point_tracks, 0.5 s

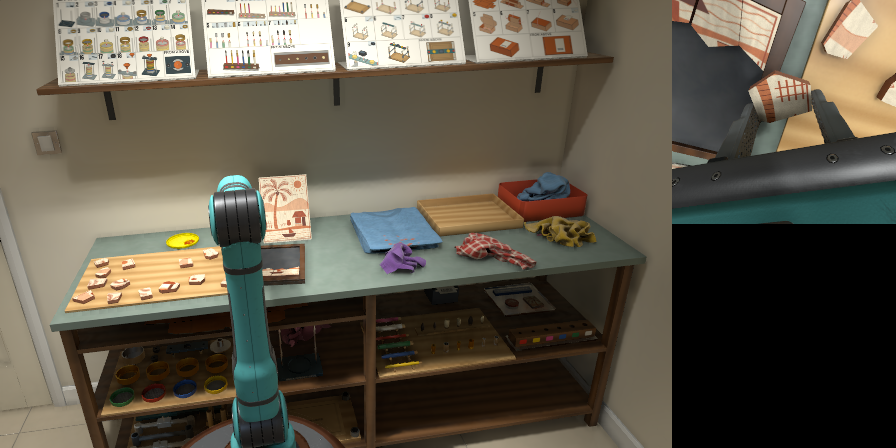R -318 108 1799, 2 91 41, -79 26 -56, 57. Base. Camera 905, -3 -91 -42
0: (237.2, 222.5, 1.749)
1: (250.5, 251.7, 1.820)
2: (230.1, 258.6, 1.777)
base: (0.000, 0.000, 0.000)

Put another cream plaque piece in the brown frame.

0: (256.1, 224.5, 1.763)
1: (269.8, 255.9, 1.816)
2: (248.6, 257.6, 1.809)
